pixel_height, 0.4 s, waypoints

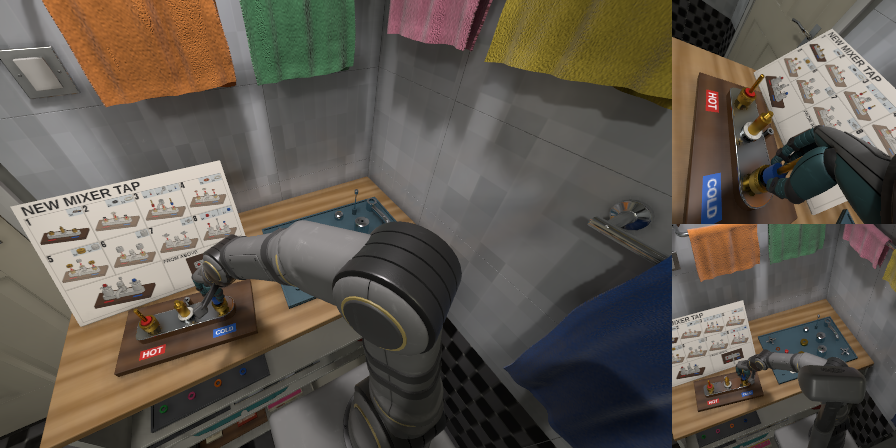R -272 537 325, 0 100 -1, -84 1 54, 12, tips 12 26 104, 21 50 105, 5 50 105. Base. Camera 624, 0 69 72, 100 0 0

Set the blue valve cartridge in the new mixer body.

R215296081501500500489t503519494i497489496m500493497 B500500500
